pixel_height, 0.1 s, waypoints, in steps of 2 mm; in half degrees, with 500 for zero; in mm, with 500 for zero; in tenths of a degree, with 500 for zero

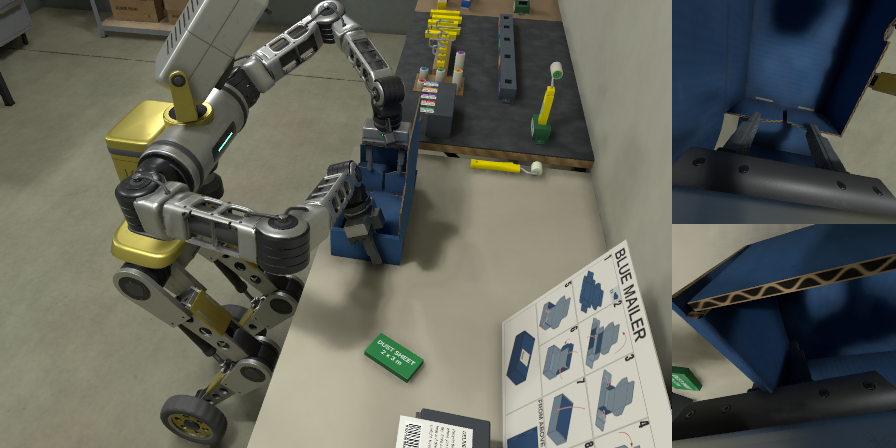R 83 856 855, 35 92 -19, 24 11 97, 16. L 115 792 1109, 1 100 0, -97 1 23, 65. Base. Camera 1658, -1 66 75, 100 1 0

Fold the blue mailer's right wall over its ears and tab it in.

R377261391497499499491 L384168428500501501501 B500500500
